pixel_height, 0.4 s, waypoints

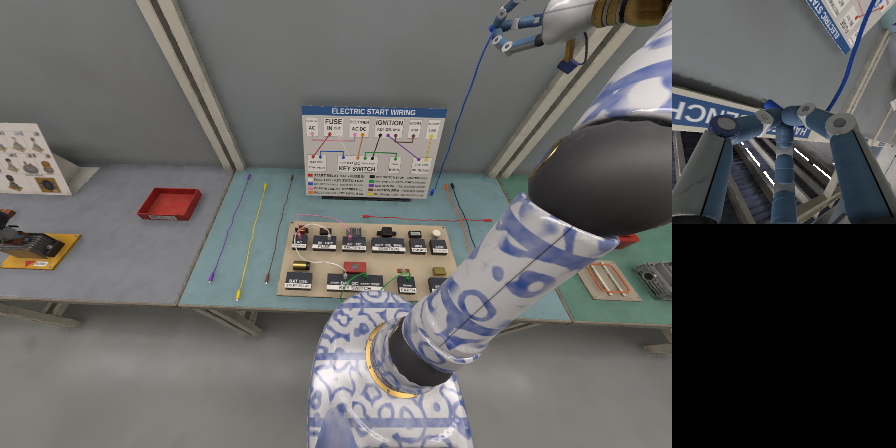R 324 139 573, -47 38 80, -88 -8 -47, 1, tips 0 -10 146, 9 1 143, -5 4 142. Base. Head 0 55. Camera 771, 0 82 57, 100 0 0

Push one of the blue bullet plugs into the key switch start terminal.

R499026632500500500499t500504498i488496492m509498495 B490521498
